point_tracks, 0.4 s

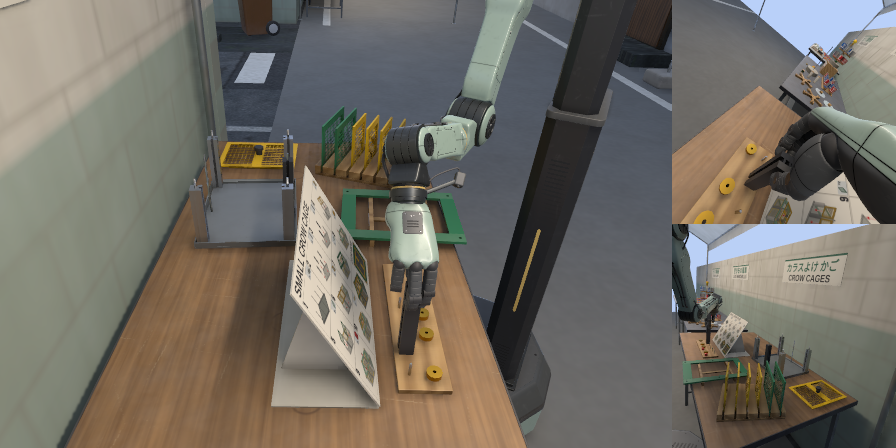R 142 124 869, -3 83 55, 0 55 -83, 25, tips 19 32 149, 30 76 150, 8 76 150, -13 48 79. Base. Camera 737, 3 -84 -55
0: (421.4, 237.1, 0.803)
1: (411.5, 283.2, 0.887)
2: (414.8, 299.7, 0.850)
3: (0.019, 0.032, 0.149)
4: (0.030, 0.076, 0.150)
5: (0.008, 0.076, 0.150)
6: (-0.013, 0.048, 0.079)
base: (0.000, 0.000, 0.000)

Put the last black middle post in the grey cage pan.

0: (423.8, 214.7, 0.782)
1: (414.1, 267.0, 0.859)
2: (416.2, 277.1, 0.836)
3: (0.021, 0.052, 0.143)
4: (0.029, 0.066, 0.147)
5: (0.007, 0.067, 0.146)
6: (-0.013, 0.048, 0.073)
